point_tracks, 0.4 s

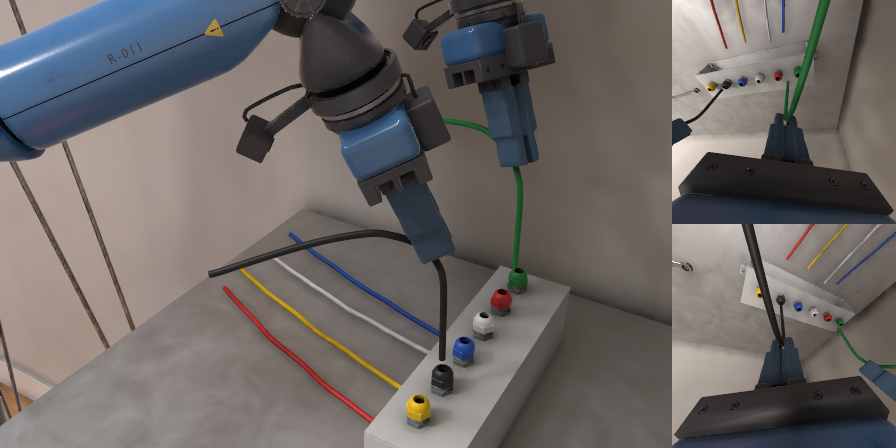R 75 12 604, 44 77 47, -4 -50 86, 5. L 173 -69 731, 23 96 16, 82 -28 50, 5. Base. Camera 549, 0 -87 -50
0: (366.9, 110.1, 0.548)
1: (432.8, 246.0, 0.593)
2: (428.1, 229.7, 0.615)
10: (491.2, 25.0, 0.712)
11: (525.7, 147.9, 0.738)
12: (507.3, 154.1, 0.725)
base: (0.000, 0.000, 0.000)

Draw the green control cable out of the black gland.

0: (368.6, 111.7, 0.550)
1: (433.9, 245.2, 0.598)
2: (430.0, 232.1, 0.615)
10: (500.1, 27.9, 0.732)
11: (530.2, 148.3, 0.757)
12: (515.4, 153.0, 0.747)
